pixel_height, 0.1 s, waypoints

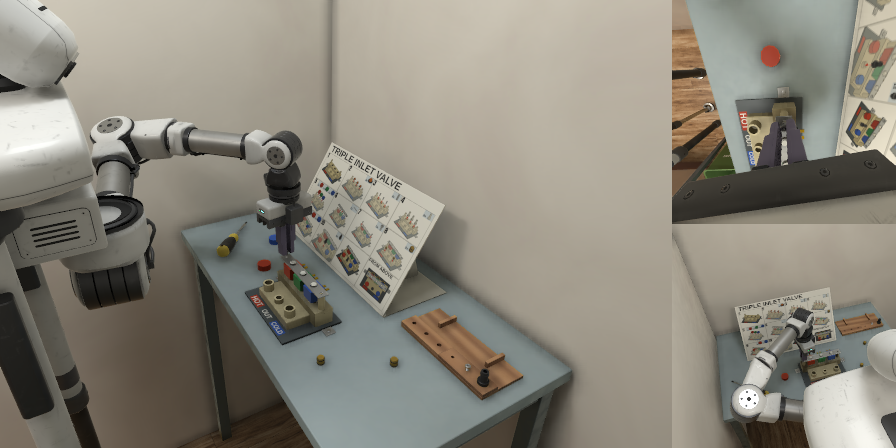R -103 547 918, 0 100 0, 76 0 65, 9. Base. Camera 646, 1 47 88, 100 -1 0

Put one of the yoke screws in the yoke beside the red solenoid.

R286248096500500500498 B499501500
